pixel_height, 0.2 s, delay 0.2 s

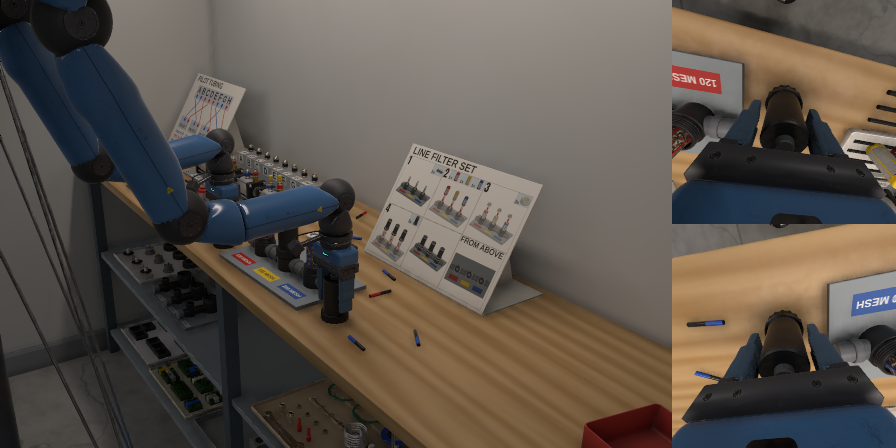R 1 669 1331, -1 100 0, -58 0 81, 63. L -288 662 1727, 0 100 0, -58 -1 81, 63. Base. Camera 711, 0 35 94, 100 0 0

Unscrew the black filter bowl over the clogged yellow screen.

R334282080 L223198129500510500505 B500500500
